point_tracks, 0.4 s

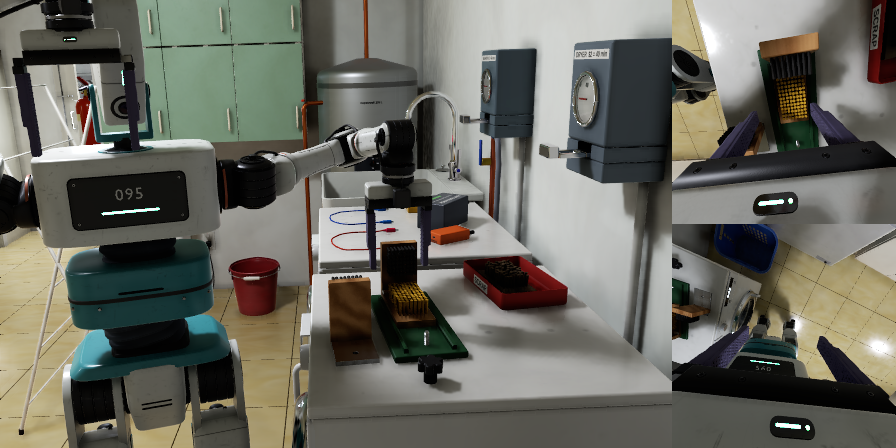R -377 -120 912, 3 97 26, -96 10 -26, 128. L 130 76 1250, 4 97 26, 99 -6 10, 97. Base. Camera 533, -3 -97 -26
0: (74.2, 61.7, 0.882)
1: (136.9, 140.6, 0.932)
2: (32.3, 147.3, 0.893)
10: (397.2, 203.4, 1.219)
11: (425.2, 257.8, 1.256)
12: (369.9, 261.7, 1.244)
base: (0.000, 0.000, 0.000)

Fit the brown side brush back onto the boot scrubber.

0: (74.2, 61.6, 0.882)
1: (136.9, 140.4, 0.932)
2: (32.3, 147.2, 0.893)
10: (366.6, 198.1, 1.156)
11: (398.7, 255.7, 1.193)
12: (336.2, 259.7, 1.180)
